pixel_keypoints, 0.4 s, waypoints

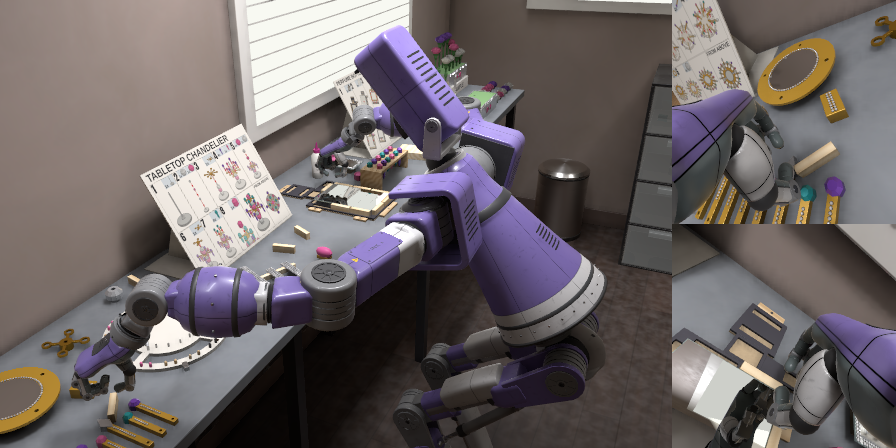R -11 -145 2032, 3 89 45, -88 -19 43, 10, tips 18 29 106, 18 65 108, 7 44 74, -10 41 66. L -401 302 1145, 3 90 44, 98 -10 14, 11, tips 17 -29 106, 18 -65 108, 7 -44 74, -10 -40 66. Base. Camera 827, -3 -89 -45

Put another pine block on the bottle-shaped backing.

R494375500502430499490428501t500500500i500500500m500500500r500500500 L264692534287769533266774532t500500500m500500500r500500500 B500500500
